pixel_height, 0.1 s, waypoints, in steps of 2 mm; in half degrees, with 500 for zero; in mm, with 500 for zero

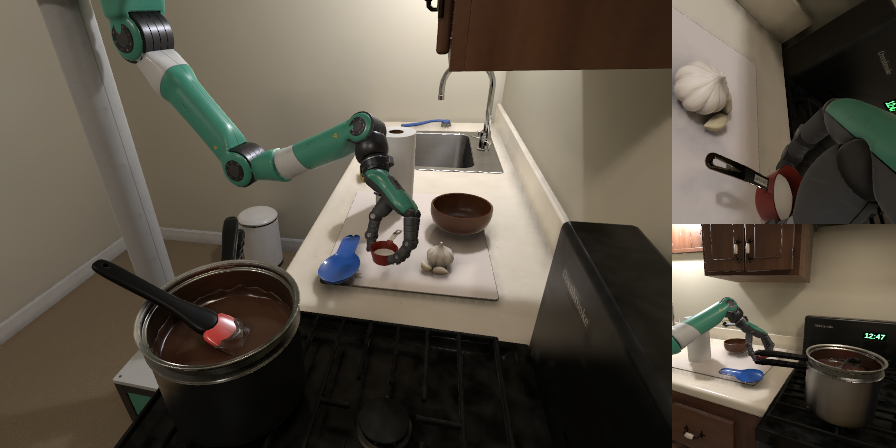R 86 453 700, -30 91 -29, 69 0 -73, 48, tips 22 22 153, 30 90 155, 6 91 154. Camera 1445, -2 48 88, 100 5 0

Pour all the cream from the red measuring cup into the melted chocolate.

R384246500500500500486t500512498i500493499m500495499
